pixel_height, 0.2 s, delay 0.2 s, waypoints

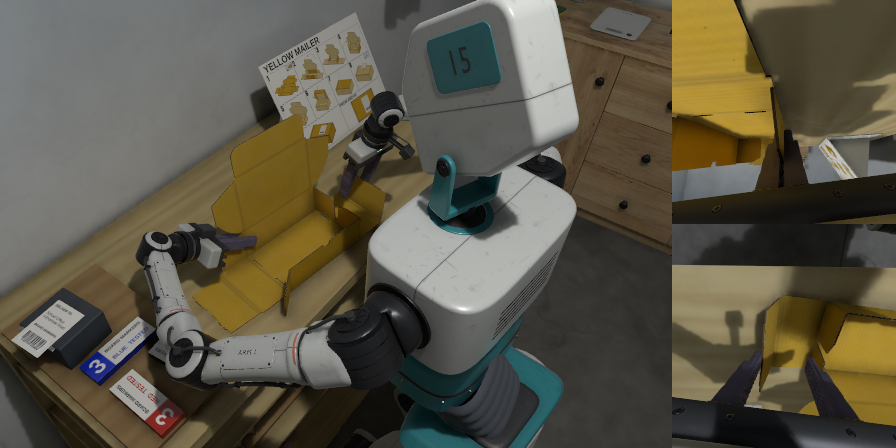R 51 937 1087, -24 96 15, -70 -6 -72, 67. L -200 981 937, 63 50 59, -72 8 69, 3. Base. Camera 1025, 0 70 71, 100 0 0

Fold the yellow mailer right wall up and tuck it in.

R362175087500500500460 L249241038499500500497 B500500500
